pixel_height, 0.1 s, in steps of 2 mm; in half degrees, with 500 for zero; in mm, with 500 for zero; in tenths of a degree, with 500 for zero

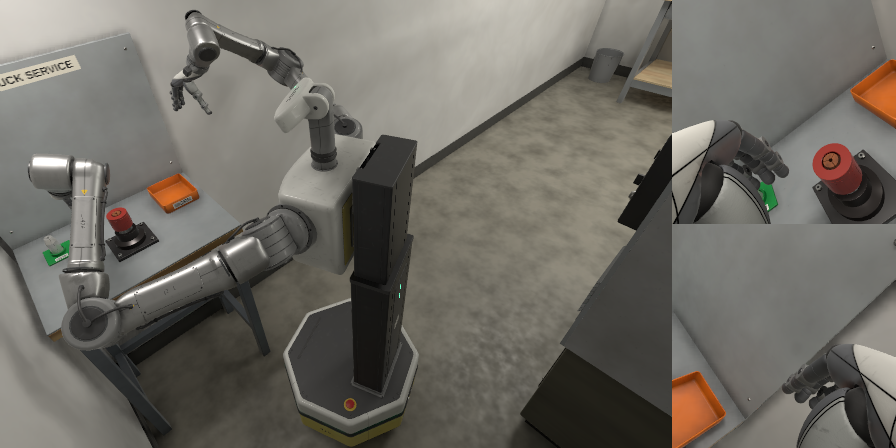R -492 561 1169, 0 100 0, -91 0 41, 104, tips 9 -10 133, 25 112 135, 7 113 135, -11 113 131. L -691 668 779, 1 100 -1, 66 -1 -76, 90, tips 10 3 134, 25 -101 136, 6 -105 135, -11 -105 131. Base. Camera 1751, -3 68 73, 100 4 0

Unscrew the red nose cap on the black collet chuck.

R191108595500500500500 L095205540501531501496t501497500i500499499m500503500r500503500 B500500500
